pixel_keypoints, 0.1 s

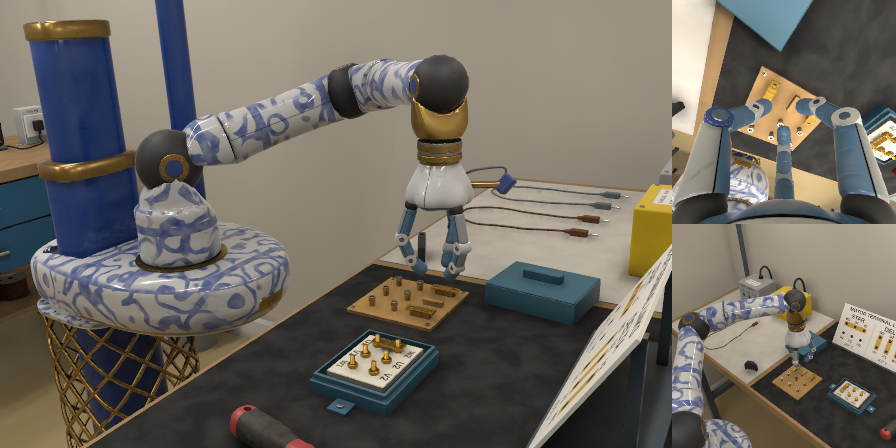R 147 57 905, 5 95 30, -56 28 -78, 33, tips 0 -25 147, 21 12 147, -21 12 146. Base. Camera 402, -5 -95 -31

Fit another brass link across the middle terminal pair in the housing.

R606444518614554519597574516t500500500i500500500m500500500 B500500500
